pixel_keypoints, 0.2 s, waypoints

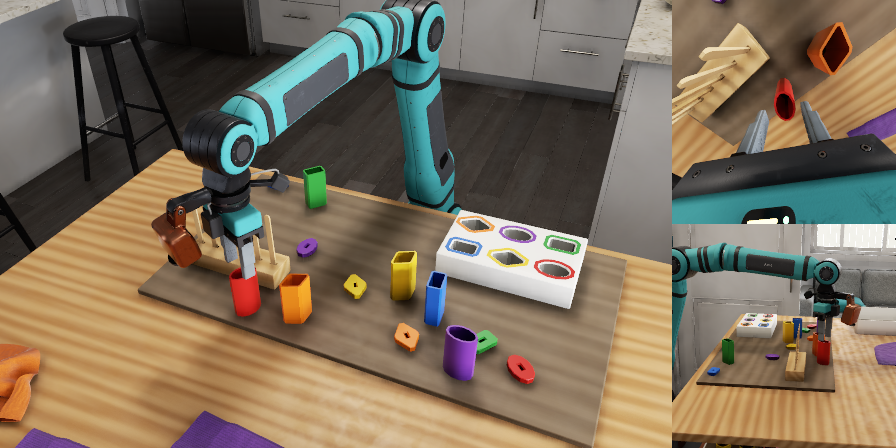R -160 63 1048, 3 81 59, 61 45 -65, 46. Camera 1652, -4 -81 -59

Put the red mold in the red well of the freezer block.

R398491518397562517417592517
